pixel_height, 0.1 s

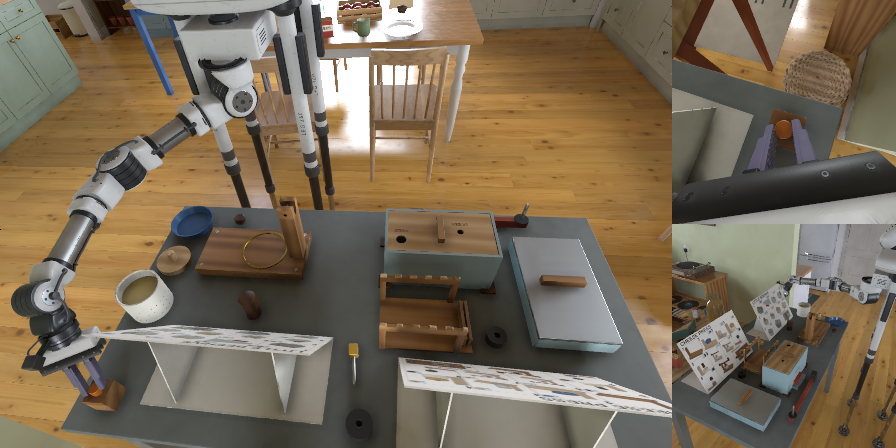R -588 772 271, 20 86 -46, -92 0 -40, 23. Base. Camera 848, -6 74 67, 100 8 0

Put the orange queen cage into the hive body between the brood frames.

R093385076500500500492 B500500500
